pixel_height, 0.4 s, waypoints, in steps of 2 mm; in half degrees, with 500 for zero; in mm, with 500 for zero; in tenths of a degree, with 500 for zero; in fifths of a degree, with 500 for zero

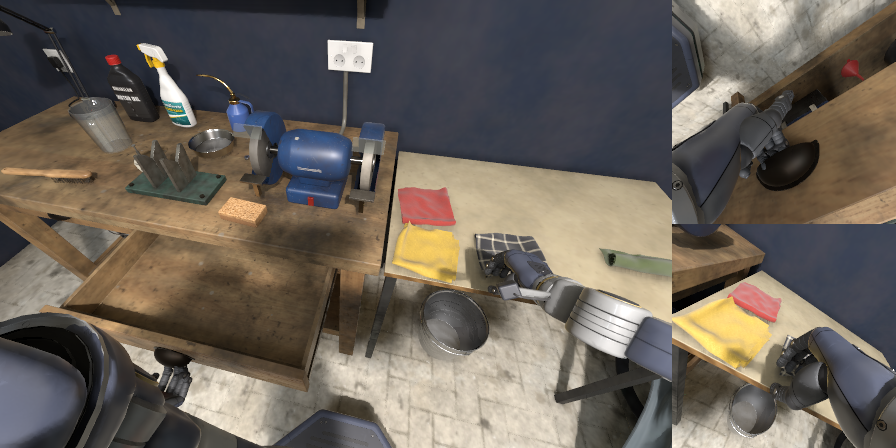R 343 518 301, -9 97 24, 20 -22 95, 24, tips 15 27 125, 21 66 126, 4 67 125, -13 66 121, -27 69 109. L -374 664 188, 12 0 99, 0 -100 0, 0, tips 64 -96 80, 19 -32 102, 6 -34 101, -9 -33 99, -22 -29 72. Base. Head 12 48. Camera 1408, 0 74 67, 100 0 0

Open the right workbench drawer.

R492279445500500500501t500500499i500501500m500501500l500500500 L170362371500500500500t500500500i501497500m499496499r501502496l500500500 B500500500 E500500
